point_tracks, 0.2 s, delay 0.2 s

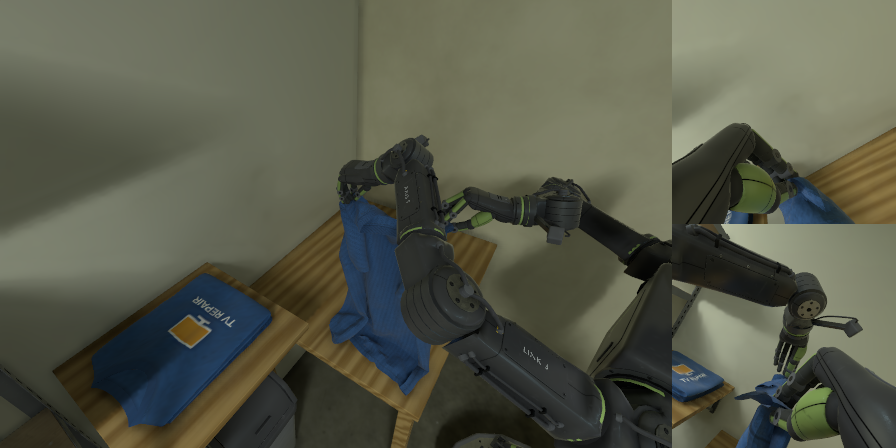R 238 2 712, -70 50 51, -65 -74 -18, 1, tips 14 37 125, 21 52 126, 4 54 126, -12 47 122, -28 49 109. L 46 -74 814, -13 59 79, 80 54 -27, 0, tips 14 -40 125, 22 -52 126, 5 -50 125, -13 -47 121, -28 -49 109. Base. Camera 1745, -2 -80 -60
0: (494.9, 194.6, 0.651)
1: (445.7, 227.6, 0.713)
2: (440.1, 220.5, 0.710)
3: (0.014, 0.037, 0.125)
4: (0.021, 0.052, 0.126)
5: (0.004, 0.054, 0.126)
6: (-0.012, 0.047, 0.122)
7: (-0.028, 0.049, 0.109)
10: (362.5, 157.8, 0.719)
11: (356.3, 195.7, 0.811)
12: (349.9, 191.6, 0.817)
13: (0.014, -0.040, 0.125)
14: (0.022, -0.052, 0.126)
15: (0.005, -0.050, 0.125)
16: (-0.013, -0.047, 0.121)
17: (-0.028, -0.049, 0.109)
base: (0.000, 0.000, 0.000)

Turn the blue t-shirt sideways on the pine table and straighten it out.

0: (492.8, 199.5, 0.702)
1: (447.8, 229.6, 0.769)
2: (442.7, 223.3, 0.766)
3: (0.018, 0.071, 0.109)
4: (0.019, 0.032, 0.117)
5: (0.005, 0.044, 0.121)
6: (-0.012, 0.048, 0.122)
7: (-0.028, 0.050, 0.109)
10: (371.1, 167.5, 0.773)
11: (364.0, 200.1, 0.870)
12: (358.0, 196.0, 0.875)
13: (0.019, -0.073, 0.109)
14: (0.019, -0.032, 0.117)
15: (0.005, -0.042, 0.121)
